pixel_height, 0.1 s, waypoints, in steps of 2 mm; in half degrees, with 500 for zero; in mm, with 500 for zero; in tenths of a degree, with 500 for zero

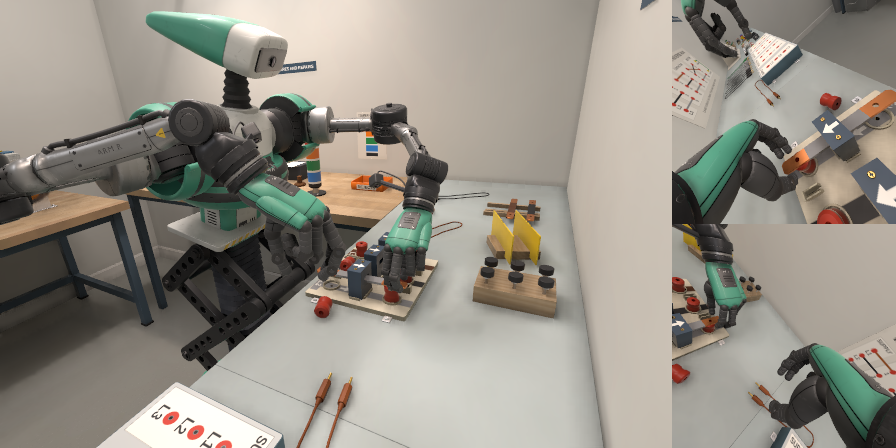R -57 225 432, -1 100 0, 99 1 -16, 38, tips 15 20 124, 23 73 126, 6 74 125, -10 40 66, -21 39 60. L 101 354 608, 0 100 0, 51 0 86, 30, tips 15 -24 125, 24 -69 126, 6 -69 126, -10 -40 62, -21 -39 57. Base. Camera 1216, -2 36 93, 100 6 0

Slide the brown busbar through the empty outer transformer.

R304266496500499500501t500499500i501500500m500500500r500501500l500500500 L399272438500500500501t500500500i500500500m500500500r500500501l500500502 B500500500
